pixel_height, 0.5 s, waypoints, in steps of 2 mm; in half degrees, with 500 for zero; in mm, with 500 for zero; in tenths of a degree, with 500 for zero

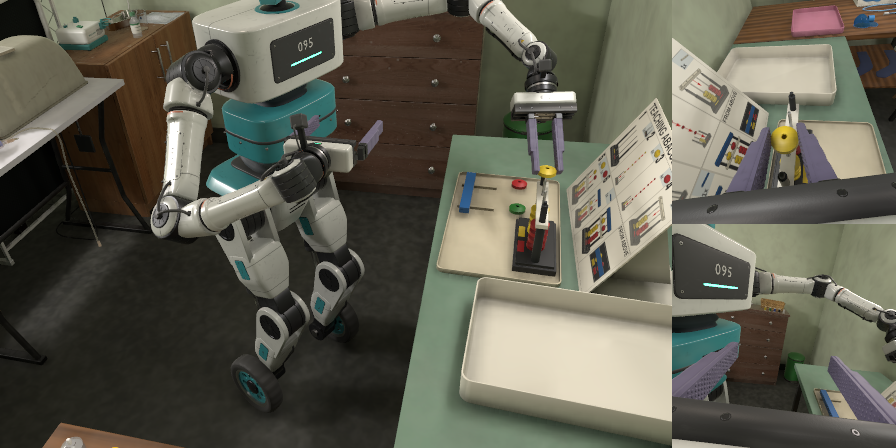R -10 535 1094, 35 7 93, 94 -3 -35, 128. L 409 645 1068, -6 63 -78, -100 0 8, 36. Base. Camera 1645, -3 58 81, 100 6 0

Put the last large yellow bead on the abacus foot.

R345124555 L544182481500500500490 B500500500
